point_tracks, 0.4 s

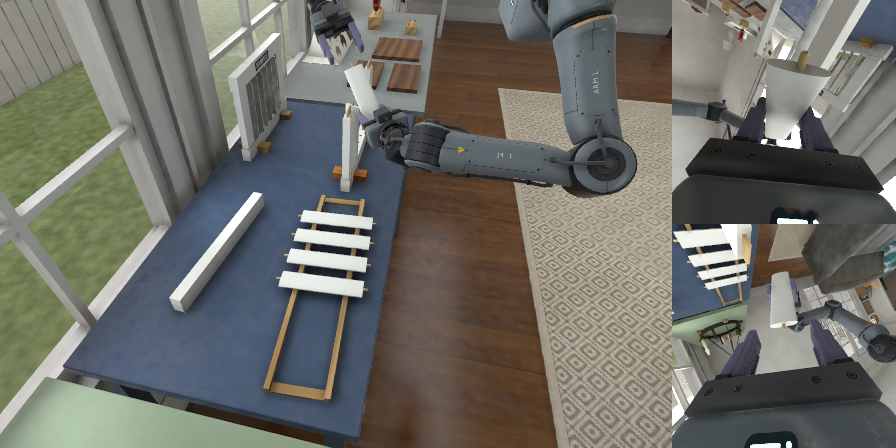R 24 -434 993, 38 89 -24, 92 -39 0, 70. L 92 -272 984, -25 -55 80, -92 40 -1, 47. Base. Camera 767, 0 -73 -68
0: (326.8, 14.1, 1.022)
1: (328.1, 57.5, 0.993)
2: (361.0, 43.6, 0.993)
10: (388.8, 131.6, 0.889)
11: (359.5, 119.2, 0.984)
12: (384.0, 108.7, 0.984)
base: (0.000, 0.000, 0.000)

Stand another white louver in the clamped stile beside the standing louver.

0: (328.0, 16.2, 1.018)
1: (329.3, 59.9, 0.989)
2: (362.4, 45.9, 0.989)
10: (388.9, 131.5, 0.889)
11: (361.4, 118.3, 0.984)
12: (382.2, 109.4, 0.984)
